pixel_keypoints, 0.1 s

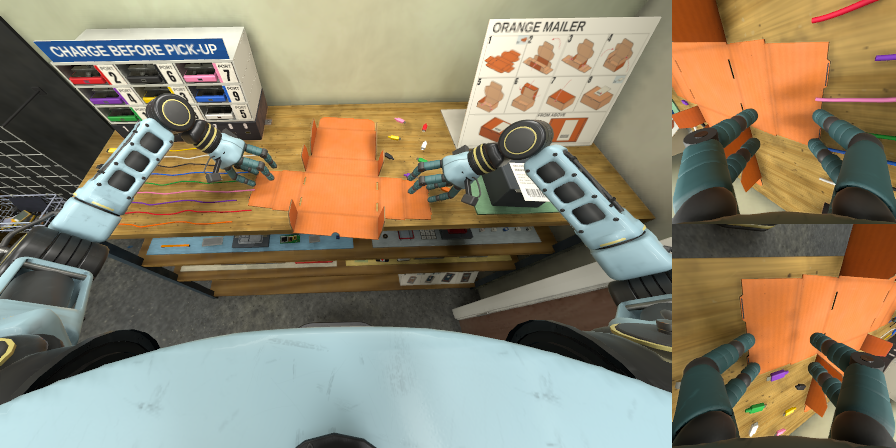R 222 -92 581, -52 26 81, -85 -25 -47, 56, tips 18 -38 131, 19 35 131, -19 36 131, -19 -36 131. L -199 -134 605, 54 34 77, -84 12 53, 56, tips 18 37 131, 19 -35 131, -19 -35 131, -19 36 131. Base. Camera 1353, 0 -48 -88

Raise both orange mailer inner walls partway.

R631408489592448487574434492t500502500i500500500m500500500r500500500 L384379489418425487435416493t500499500i500500500m500500500r500500500 B500500500
